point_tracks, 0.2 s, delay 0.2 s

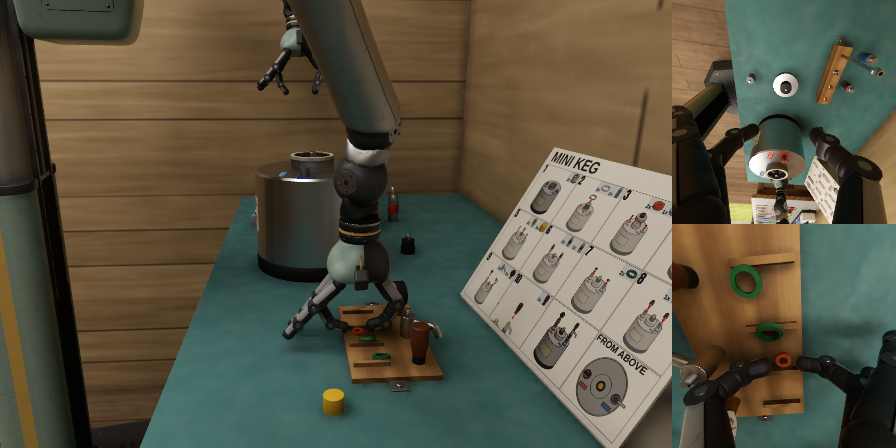R 32 161 802, -1 96 27, -100 1 -7, 25, tips 0 -22 129, 23 103 129, 0 20 131, -23 95 135. L -92 -348 1366, 4 100 5, 99 -4 13, 57, tips 0 38 145, 23 -101 131, 0 -37 146, -23 -100 132. Base. Camera 388, 0 -96 -28
0: (358.0, 254.8, 0.770)
1: (371.1, 329.6, 0.804)
2: (341.6, 330.3, 0.801)
3: (0.000, -0.022, 0.129)
4: (0.023, 0.103, 0.129)
5: (0.000, 0.020, 0.131)
6: (-0.023, 0.095, 0.135)
10: (297.3, 39.9, 1.360)
11: (314.2, 87.2, 1.370)
12: (284.1, 87.5, 1.361)
13: (0.000, 0.038, 0.145)
14: (0.023, -0.101, 0.131)
15: (0.000, -0.037, 0.146)
16: (-0.023, -0.100, 0.132)
base: (0.000, 0.000, 0.000)

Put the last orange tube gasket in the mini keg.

0: (357.6, 255.8, 0.770)
1: (369.2, 330.5, 0.805)
2: (342.7, 331.2, 0.802)
3: (0.000, -0.020, 0.129)
4: (0.023, 0.102, 0.130)
5: (0.000, 0.017, 0.130)
6: (-0.023, 0.102, 0.129)
10: (297.3, 39.9, 1.359)
11: (314.3, 87.1, 1.370)
12: (284.0, 87.5, 1.360)
13: (0.000, 0.039, 0.145)
14: (0.023, -0.103, 0.128)
16: (-0.023, -0.104, 0.128)
